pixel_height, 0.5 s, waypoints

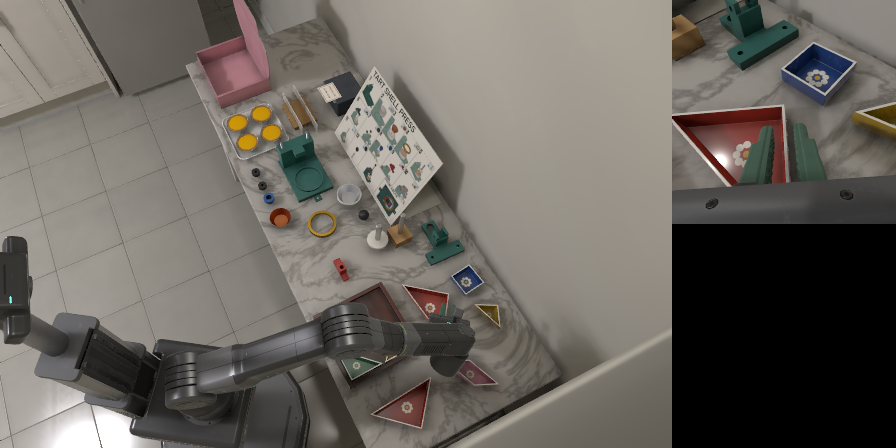R 291 1492 490, 17 60 78, 98 0 -22, 18. Base. Camera 1549, -2 89 46, 100 2 0

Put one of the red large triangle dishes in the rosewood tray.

R446307033
